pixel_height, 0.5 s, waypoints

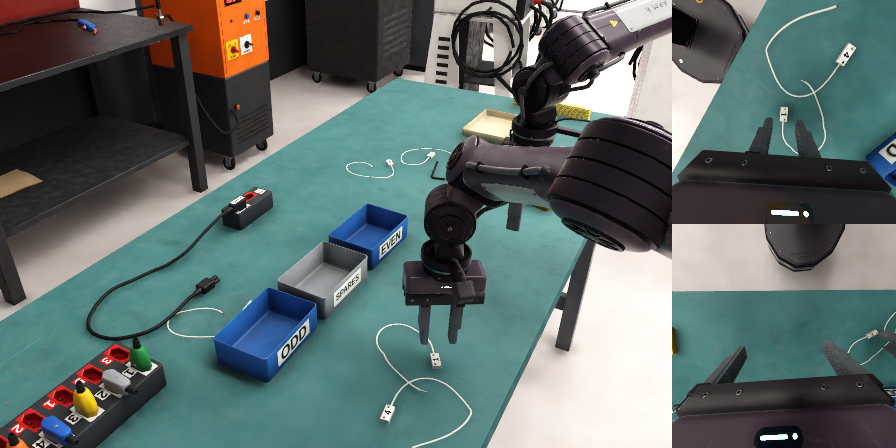R 306 516 907, 0 100 0, -45 0 -89, 110. L 145 626 713, 0 100 0, -100 0 -2, 32. Base. Camera 685, -1 52 86, 100 1 0

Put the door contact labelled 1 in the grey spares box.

R521205168 L435356013501499499500
